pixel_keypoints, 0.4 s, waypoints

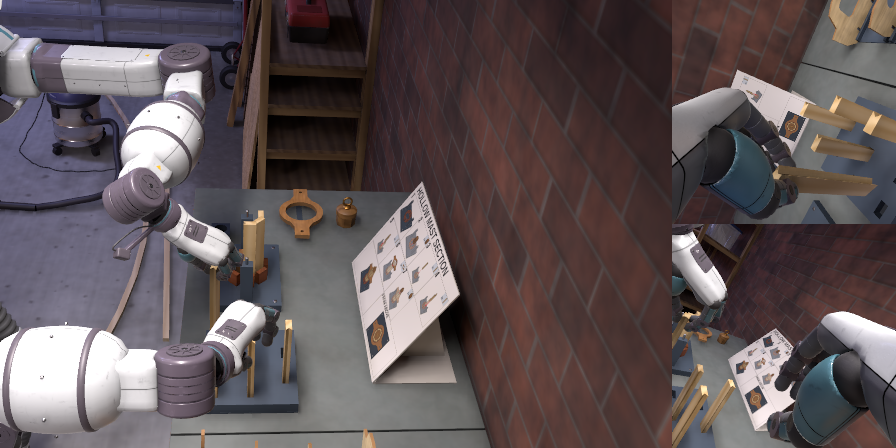R -141 207 1281, 15 45 88, 43 -83 35, 26, tips 21 35 153, 30 81 155, 6 81 154. L -242 90 1531, 3 44 90, -97 -19 13, 7, tips 22 -44 153, 30 -72 154, 5 -71 154. Base. Camera 1273, 8 -81 -59

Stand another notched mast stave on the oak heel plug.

R397646501409701501422665501t500500500i500500500m500500500 L354485543373528537380535533t502477492i499515494m501509496 B500500500
